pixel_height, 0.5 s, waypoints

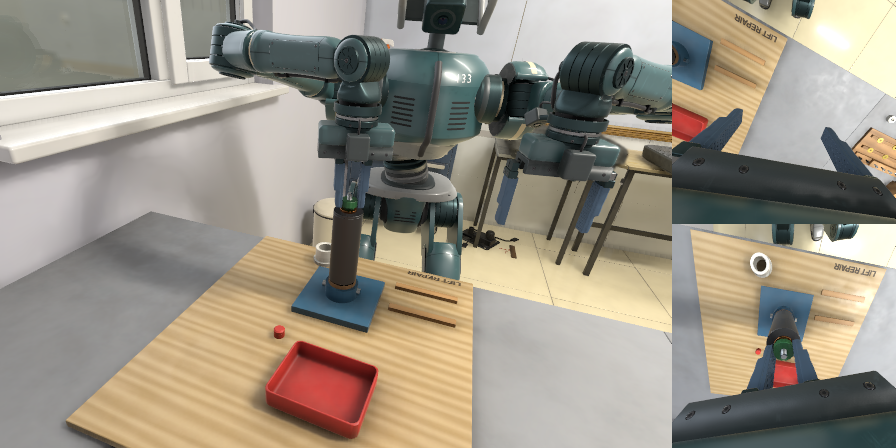R 39 239 566, 0 100 -1, 100 0 7, 25. L 325 226 505, 0 100 0, 100 0 -10, 110. Base. Camera 456, 3 45 89, 100 -7 0

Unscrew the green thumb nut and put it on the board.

R349198217501455501515 L541217231500500500500 B500500500
